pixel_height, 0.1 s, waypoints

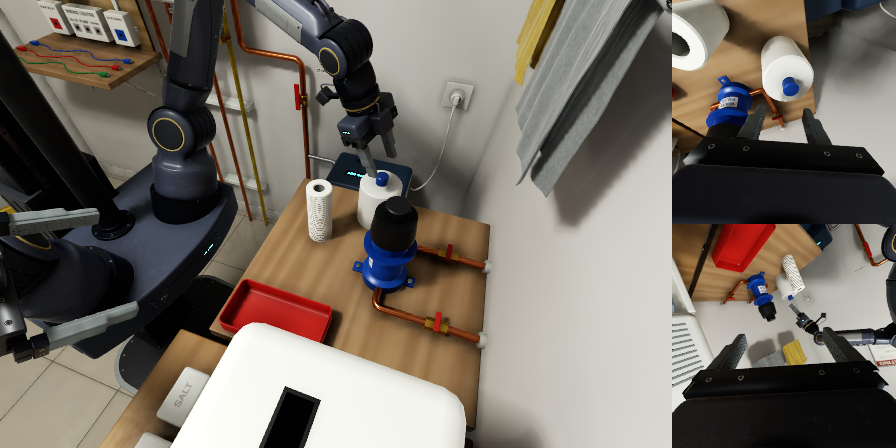R -242 304 209, 66 43 62, -53 -32 79, 110. L 98 431 547, 36 93 -8, 64 -19 75, 54. Camera 615, 1 75 66, 100 -2 0

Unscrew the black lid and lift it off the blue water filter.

R103262311 L383158205519550503500
